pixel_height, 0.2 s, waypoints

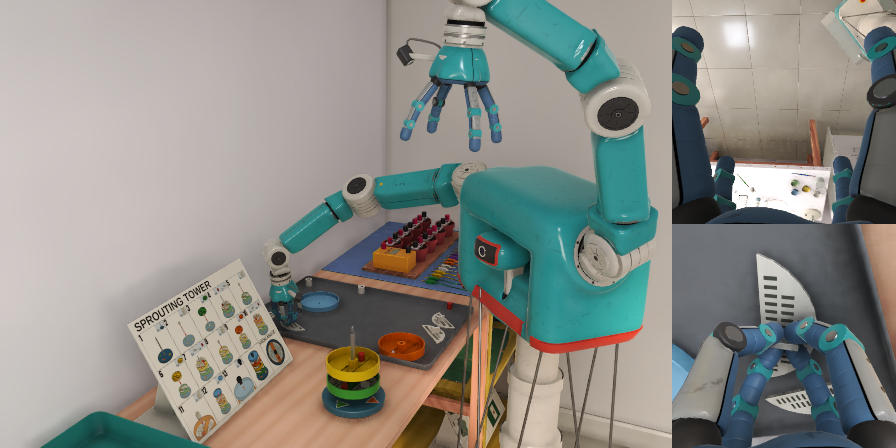R -152 892 1830, 13 99 9, -97 11 20, 7, tips 0 -10 123, 9 0 123, 0 11 122, -10 0 123. L 167 200 1017, -9 100 -3, -28 0 96, 126, tips 0 73 123, 73 0 123, 0 -73 123, -73 0 123. Base. Camera 916, -1 31 95, 100 2 0

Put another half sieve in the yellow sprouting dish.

R291307064500500500493t500511494i484500490m500486492r517500490 L451133716 B500500500
